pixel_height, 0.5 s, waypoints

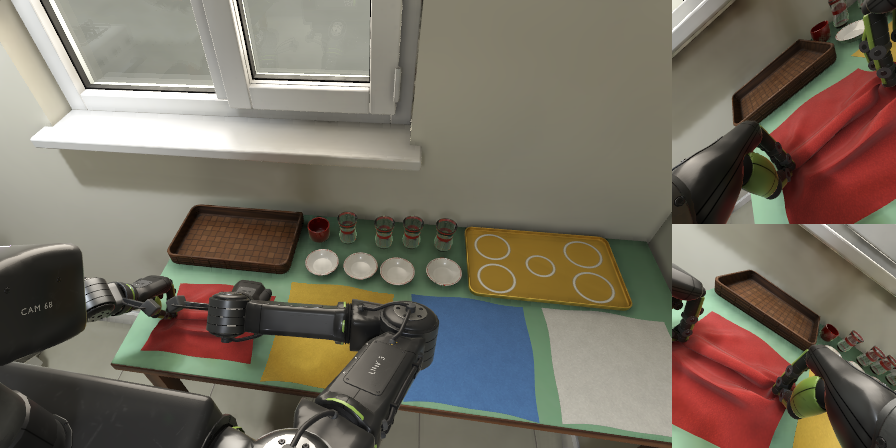R -234 771 485, -13 99 4, 12 -3 99, 0, tips 12 46 120, 22 44 123, 6 58 123, -10 43 56, -22 41 51. L -417 801 519, 7 100 -1, -25 1 -97, 0, tips 13 -39 122, 22 -44 123, 5 -50 121, -10 -43 56, -22 -41 51. Base. Camera 819, -3 71 70, 100 5 0

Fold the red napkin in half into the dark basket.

R244312060500500500500t505516492i496488494m500493496r500500500l500500500 L165303050t505479491i497512494m500506497r499500500l500500500 B500500500
